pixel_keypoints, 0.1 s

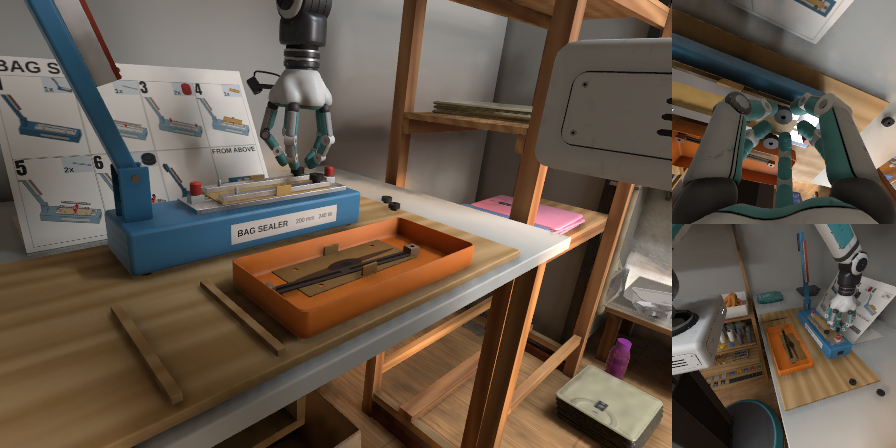R -66 -115 728, -6 94 33, 99 1 16, 34, tips 0 -26 146, 24 -8 146, 16 20 146, -13 21 146, -23 -9 146. Base. Camera 264, 6 -94 -33

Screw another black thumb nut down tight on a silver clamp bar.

R473278501455385492487385509t500500500i500500501m500501500r498501500l499500500 B500500500
